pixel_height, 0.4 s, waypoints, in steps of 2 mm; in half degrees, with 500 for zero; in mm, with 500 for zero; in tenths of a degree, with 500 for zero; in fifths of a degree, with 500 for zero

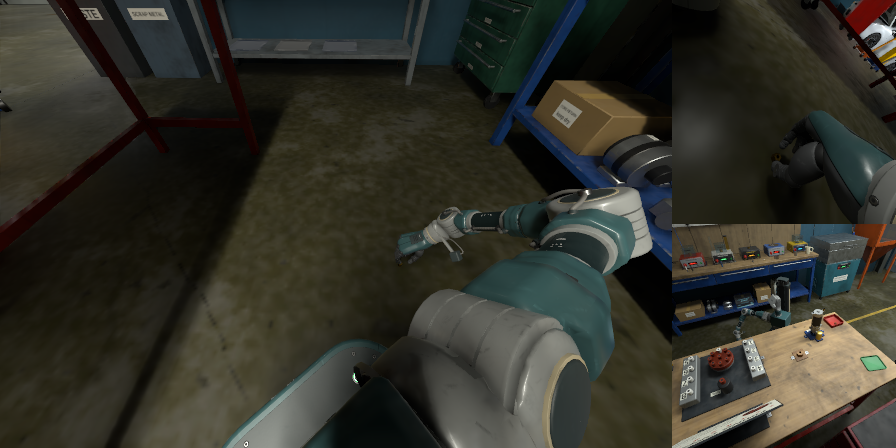R 243 704 412, 0 100 0, -100 0 -2, 12, tips 15 27 124, 16 63 125, 6 43 73, -10 40 65, -21 39 59. Base. Head -38 50. Camera 750, 0 77 64, 100 0 0

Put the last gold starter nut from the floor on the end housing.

R402260018501465499503t500499501i499504501m500499500r500500501l500500501 B500500500 E501500
